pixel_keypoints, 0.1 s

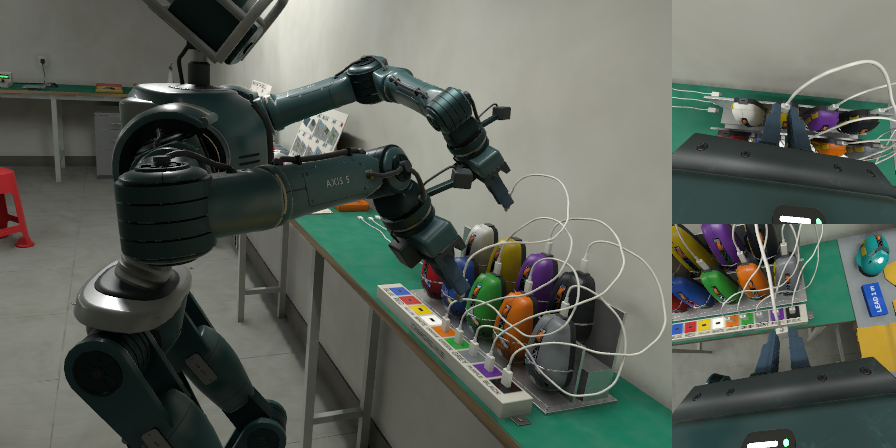R 169 83 852, 54 71 45, 41 25 -88, 15. L 307 -47 1101, 57 69 45, 25 38 -89, 11. Base. Camera 1307, 7 -96 -28

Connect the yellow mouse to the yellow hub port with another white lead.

R582514493620597486628604501 L641407503676478507670473498 B500500500
